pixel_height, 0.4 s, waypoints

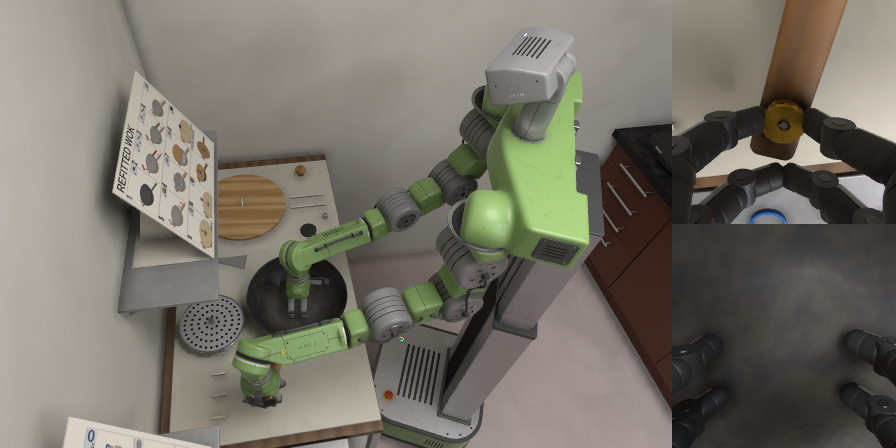R -84 1297 731, -1 100 -1, -1 -1 -100, 70, tips 18 -43 146, 18 43 146, -18 43 146, -18 -43 146. L -154 1228 416, 0 100 0, 100 0 1, 17, tips 18 16 146, 18 -17 147, -18 -5 142, -18 5 142. Base. Camera 1327, 2 78 63, 100 -2 0

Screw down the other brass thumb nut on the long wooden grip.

R300303016500500499485t500500501i500495501m500500500r500507502 L262395100500524500486t501475487i498539477m500525484r500475484 B500500500
